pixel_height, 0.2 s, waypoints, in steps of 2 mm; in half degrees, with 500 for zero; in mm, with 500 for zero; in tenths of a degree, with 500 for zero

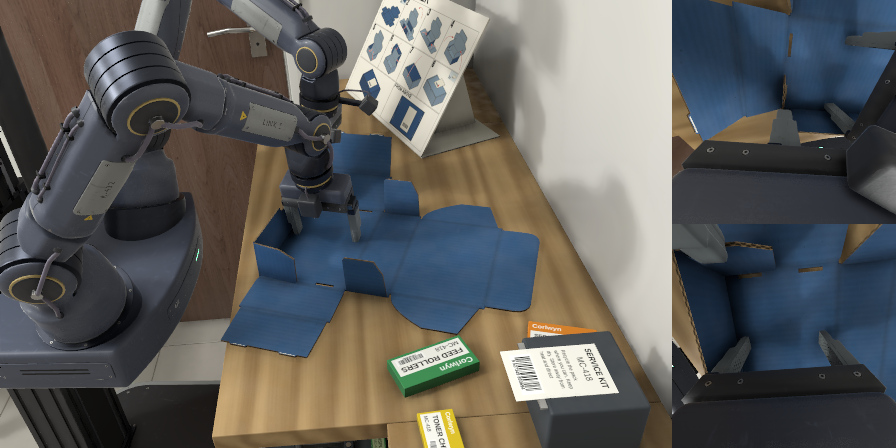R -72 641 918, 7 98 20, 95 0 -33, 99. L -81 577 1020, -12 99 4, -33 0 -94, 0. Base. Camera 1507, -5 56 82, 100 8 0

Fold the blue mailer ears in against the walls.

R325234428500500500501 L326157478496500489501 B500500500
